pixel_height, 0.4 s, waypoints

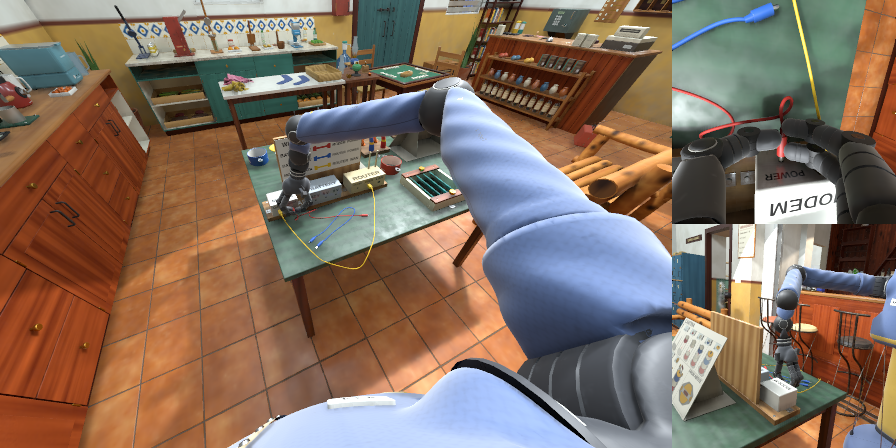R -182 659 704, -20 97 -11, -88 -22 -41, 1, tips 0 -15 158, 15 7 160, -15 11 159. Base. Camera 706, 0 72 69, 100 0 0

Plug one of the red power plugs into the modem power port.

R293211046500500500499t500520486i500483489m500484491 B500500500
